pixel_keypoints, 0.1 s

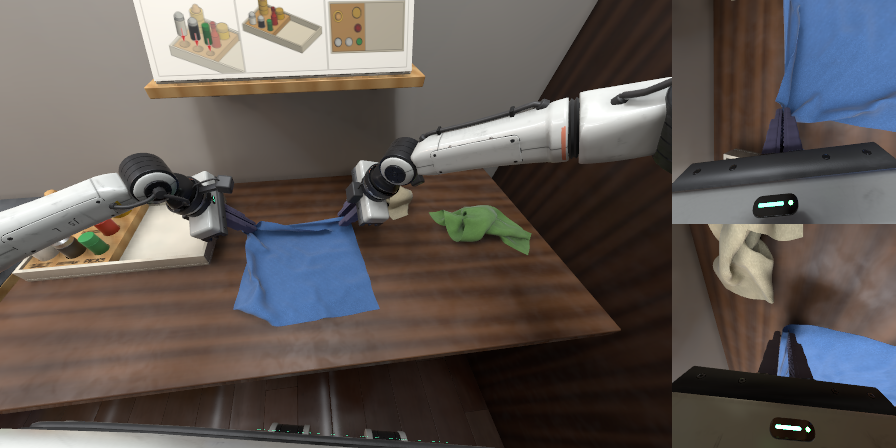R 21 -15 628, -34 34 87, 10 94 -33, 14. L -217 6 609, 26 29 92, 27 89 -36, 2. Base. Head 3 49. Camera 1303, 0 -66 -75

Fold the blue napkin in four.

R528460500505473507509507492 L379478500415519488412486512 B500500500 E500499
